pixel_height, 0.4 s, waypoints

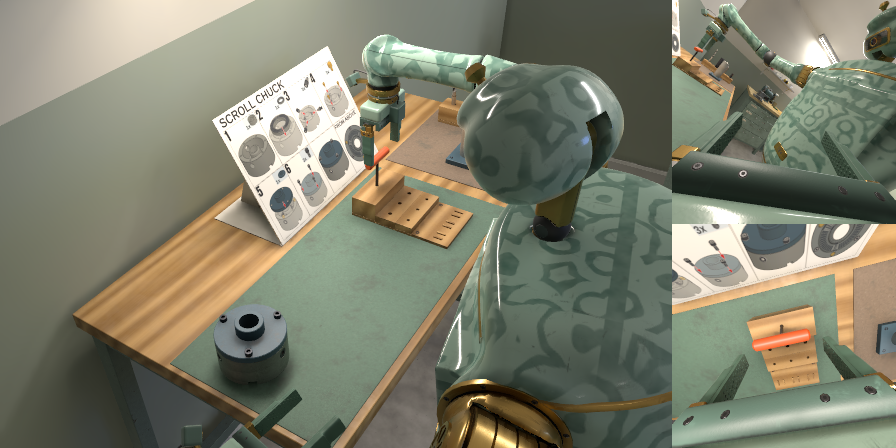R 82 745 1213, 1 100 0, 54 -1 84, 104. L -49 723 520, 73 -21 65, 51 -47 -72, 110. Base. Camera 897, -1 62 79, 100 2 0

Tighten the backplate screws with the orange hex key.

R377151139 L310412175 B500500500
